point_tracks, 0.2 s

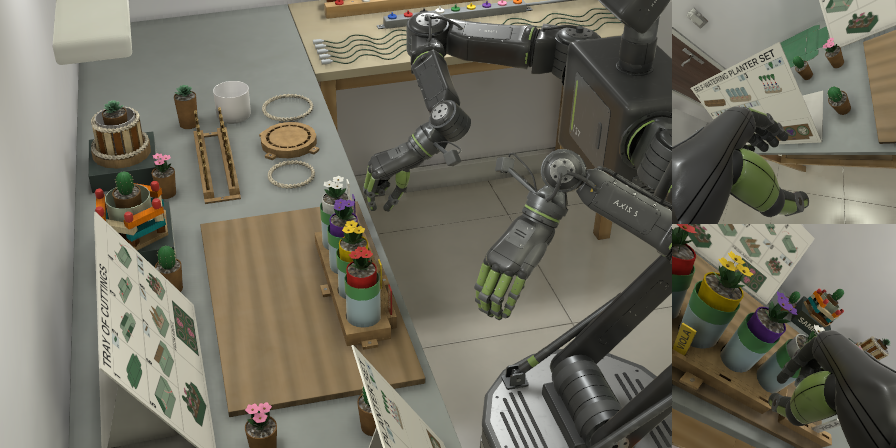R 91 -39 2013, -18 82 54, -96 -4 -26, 5, tips 15 32 125, 16 61 126, 6 43 74, -10 40 66, -22 38 59. L 269 113 1587, 3 81 59, 75 -41 52, 66, tips 15 -6 125, 21 -87 126, 4 -88 126, -12 -88 122, -27 -89 109. Base. Camera 1301, -4 -81 -59
0: (392.4, 153.4, 1.948)
1: (385.6, 204.3, 2.016)
2: (373.9, 203.7, 2.009)
3: (0.015, 0.032, 0.125)
4: (0.016, 0.061, 0.126)
5: (0.006, 0.043, 0.074)
6: (-0.010, 0.040, 0.066)
7: (-0.022, 0.038, 0.059)
10: (507.3, 233.1, 1.516)
11: (519.6, 281.2, 1.609)
12: (484.0, 305.2, 1.564)
13: (0.015, -0.006, 0.125)
14: (0.021, -0.087, 0.126)
15: (0.004, -0.088, 0.126)
16: (-0.012, -0.088, 0.122)
17: (-0.027, -0.089, 0.109)
base: (0.000, 0.000, 0.000)

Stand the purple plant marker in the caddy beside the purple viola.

0: (381.1, 140.4, 1.989)
1: (377.7, 190.5, 2.058)
2: (366.3, 190.4, 2.052)
4: (0.015, 0.061, 0.126)
7: (-0.021, 0.038, 0.059)
10: (507.5, 233.3, 1.516)
11: (519.8, 281.4, 1.609)
12: (484.3, 305.4, 1.564)
13: (0.015, -0.005, 0.124)
